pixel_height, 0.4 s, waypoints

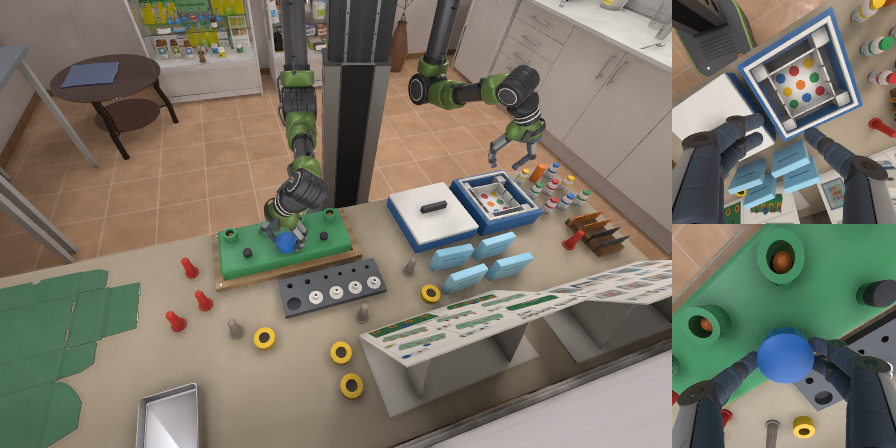R -115 722 518, 0 100 0, 97 0 -24, 51, tips 0 -34 145, 12 34 147, -12 34 147. L 531 597 734, 0 100 0, 96 0 -28, 44, tips 0 31 145, 12 -30 147, -12 -30 147. Base. Camera 814, 3 78 63, 100 -4 0

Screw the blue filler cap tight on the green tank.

R285240092500479500509t500496500i500504500m500504500 L504162217500500500501t500500500i500500500m500500500 B500500500
